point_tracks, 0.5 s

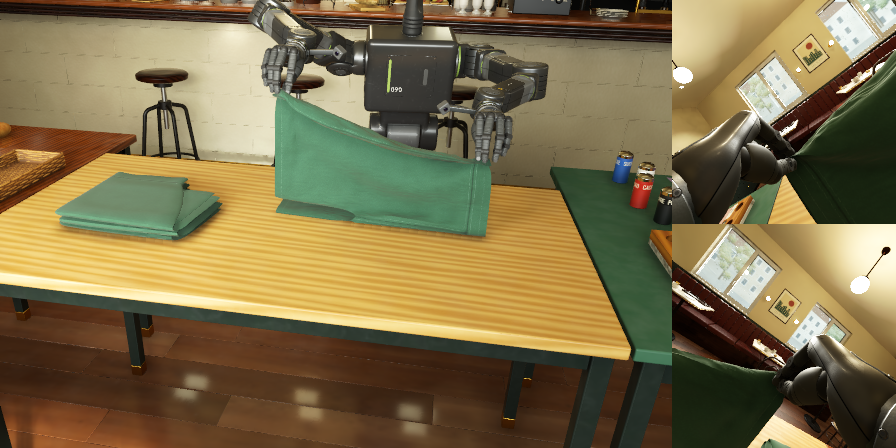R -109 -290 1263, -14 93 -35, -10 -37 -93, 0, tips 12 45 123, 21 46 124, 1 53 128, -12 47 121, -28 49 109. L 304 -141 1225, -14 92 -36, 11 37 92, 0, tips 17 -37 125, 22 -53 126, 8 -50 127, -12 -47 122, -28 -49 109. Base. Camera 1339, 2 -91 -42
0: (293.9, 42.6, 1.305)
1: (285.2, 90.9, 1.272)
2: (283.6, 85.5, 1.253)
3: (0.012, 0.045, 0.123)
4: (0.021, 0.046, 0.124)
5: (0.001, 0.053, 0.128)
6: (-0.012, 0.047, 0.121)
7: (-0.028, 0.049, 0.109)
10: (483.8, 106.3, 1.268)
11: (480.2, 157.7, 1.235)
12: (481.4, 153.1, 1.216)
13: (0.017, -0.037, 0.125)
14: (0.022, -0.053, 0.126)
15: (0.008, -0.050, 0.127)
16: (-0.012, -0.047, 0.122)
17: (-0.028, -0.049, 0.109)
base: (0.000, 0.000, 0.000)

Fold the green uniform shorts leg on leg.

0: (288.6, 42.6, 1.258)
1: (279.0, 91.7, 1.221)
2: (277.1, 85.8, 1.202)
3: (0.019, 0.072, 0.109)
4: (0.019, 0.031, 0.117)
5: (0.005, 0.039, 0.120)
6: (-0.012, 0.047, 0.122)
7: (-0.028, 0.050, 0.109)
10: (484.6, 106.2, 1.245)
11: (481.3, 157.7, 1.208)
12: (482.4, 152.8, 1.189)
13: (0.019, -0.071, 0.109)
14: (0.019, -0.032, 0.117)
15: (0.005, -0.040, 0.121)
